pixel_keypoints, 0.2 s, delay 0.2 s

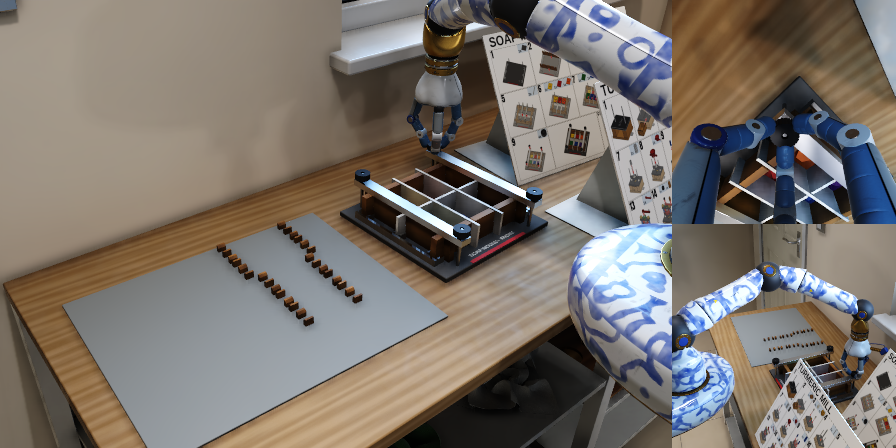R 191 -156 1315, 0 84 54, 82 32 -48, 20, tips 0 -17 145, 17 8 146, -15 10 145. Base. Camera 662, 1 -84 -54

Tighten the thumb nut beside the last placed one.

R602292500587374501606384499t500499500i502501500m499500500
